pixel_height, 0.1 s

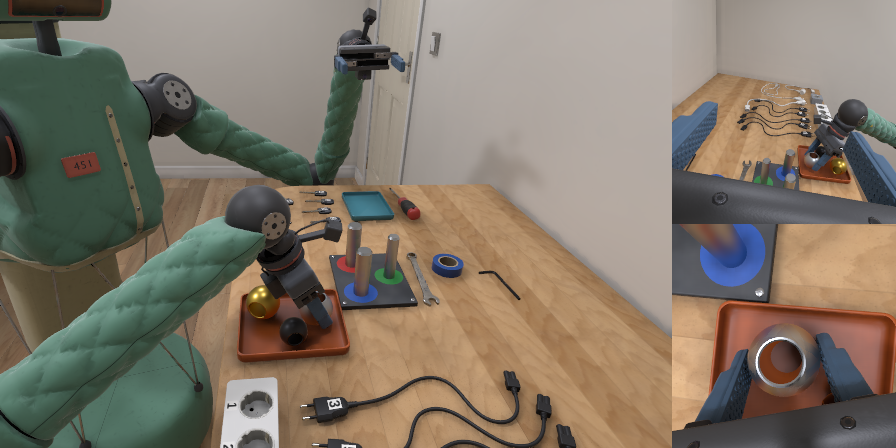R -11 454 562, 40 90 20, 44 0 -90, 55. L 83 118 934, 15 7 -99, -99 7 -15, 110. Camera 481, 2 46 89, 100 -5 0

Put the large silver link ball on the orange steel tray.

R315307026500500500512 L372066363500500500500
